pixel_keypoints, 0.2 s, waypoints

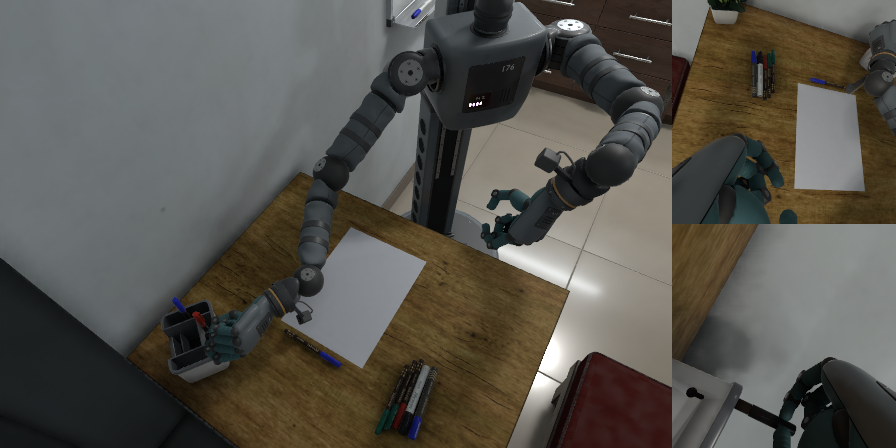R -247 214 834, -99 9 11, -1 72 -69, 1, tips 17 34 107, 20 55 108, 7 45 62, -10 43 55, -22 42 50. L 274 -15 821, -46 -14 88, 23 -97 -4, 12, tips 18 -27 107, 18 -66 108, 6 -43 74, -10 -40 66, -22 -39 59. Camera 1656, -8 -61 -79

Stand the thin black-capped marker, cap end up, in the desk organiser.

R430663501369664499367675504t500499500i500501500m500500500r500500500l500500500 L703501500649472500645501500t500500500i500500500m500500500r500500500l500500500
